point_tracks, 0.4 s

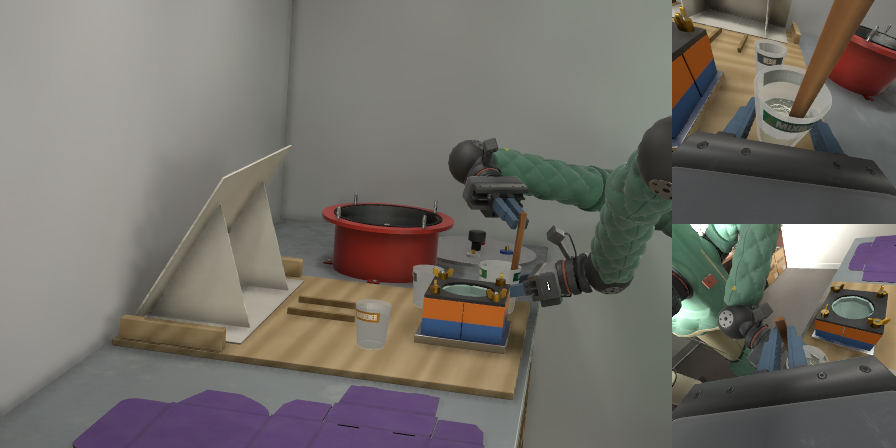R 331 -5 2042, 32 56 -76, -92 1 -38, 11. L 295 121 2062, -91 19 36, 33 -17 93, 67. Base. Camera 576, 7 -98 -21
0: (488.7, 185.3, 2.134)
1: (524.0, 220.4, 2.048)
2: (509.4, 220.5, 2.036)
10: (559.5, 277.0, 2.019)
11: (499.7, 283.3, 2.102)
12: (490.5, 294.0, 2.021)
base: (0.000, 0.000, 0.000)

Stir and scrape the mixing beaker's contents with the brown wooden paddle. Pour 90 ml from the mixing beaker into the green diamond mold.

0: (459.5, 186.8, 2.136)
1: (491.2, 221.7, 2.048)
2: (481.6, 221.9, 2.040)
10: (558.4, 277.3, 2.020)
11: (498.6, 283.9, 2.101)
12: (489.7, 294.2, 2.023)
base: (0.000, 0.000, -0.002)
